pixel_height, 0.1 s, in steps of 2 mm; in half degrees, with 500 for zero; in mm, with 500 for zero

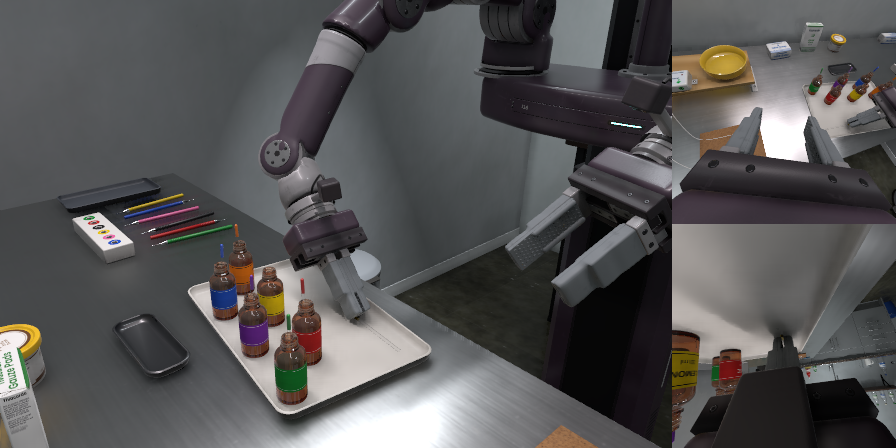R 22 380 608, 41 71 -58, 82 0 58, 3. L 180 226 422, -78 59 -23, -26 3 97, 60. Camera 1252, 0 40 92, 100 1 0

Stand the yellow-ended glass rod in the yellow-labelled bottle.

R354305436500500500497 L545267513
